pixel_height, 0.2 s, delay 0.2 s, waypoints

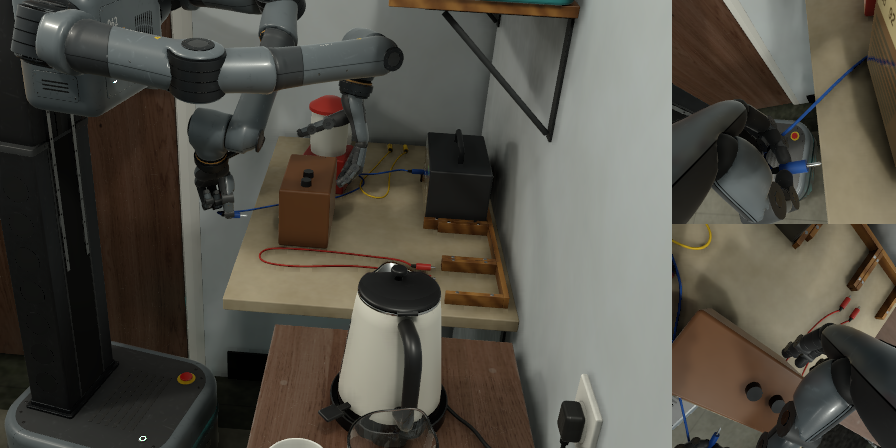R 5 621 1429, -73 68 -7, 68 70 -22, 96, tips 17 -13 122, 29 106 123, 6 107 124, -18 107 121. L -184 763 1417, 23 95 -23, 36 -30 -88, 0, tips 18 -33 108, 25 -54 109, 6 -46 62, -14 -43 56. Base. Camera 798, 2 48 88, 100 -5 0

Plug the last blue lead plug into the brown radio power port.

R322165155500500500500t500500500i500499500m500499501r500500501 L227217036500501500500t503491496i499508495m500500500r500501501 B500500500
